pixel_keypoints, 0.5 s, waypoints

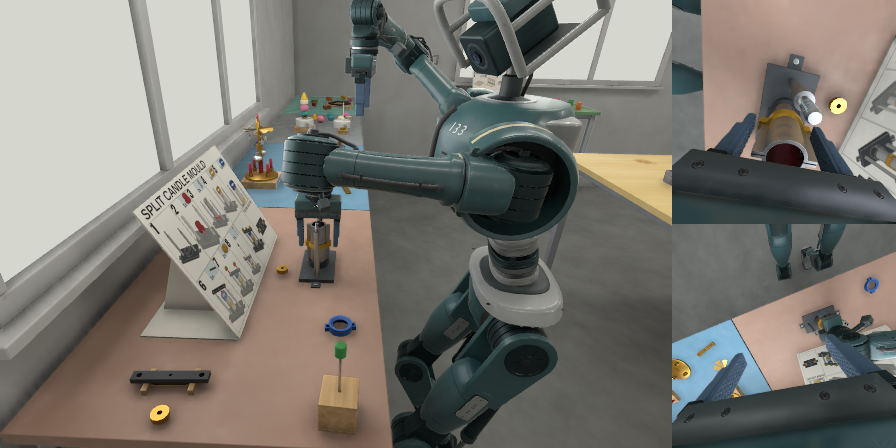R 67 -294 979, -1 90 44, -18 43 -88, 110. L -44 43 1002, -2 90 43, -100 -3 3, 76. Base. Camera 558, 2 -90 -44

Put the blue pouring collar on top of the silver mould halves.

R528246500 L482433478 B500500500
